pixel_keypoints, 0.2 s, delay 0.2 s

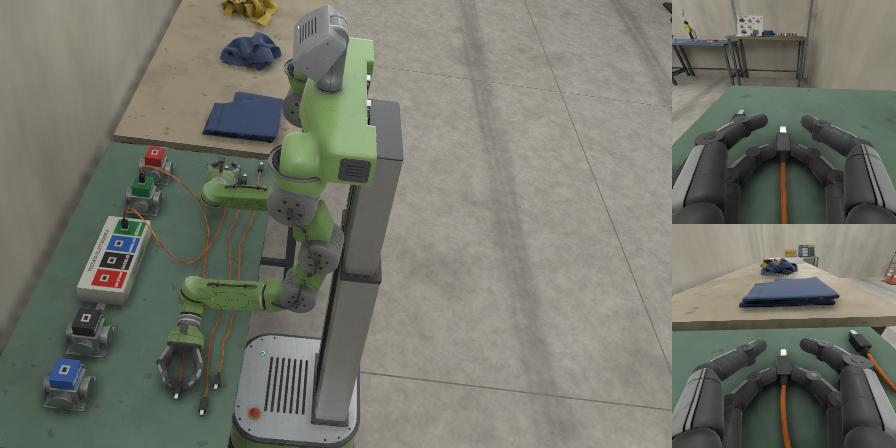R -392 -196 2318, 0 -42 91, 99 12 6, 36, tips 18 -26 146, 18 26 147, -18 14 144, -18 -15 144. L -404 407 1668, -6 87 -49, -99 -11 -6, 36, tips 18 26 146, 18 -26 146, -18 -15 144, -18 14 144. Base. Camera 1502, 12 -73 -68

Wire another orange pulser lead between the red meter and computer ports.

R384422485383403486396405485t500500500i500500500m500482492r500519491 L351651486329717486355720486t500500500i500500500m500518491r500481491 B500500500
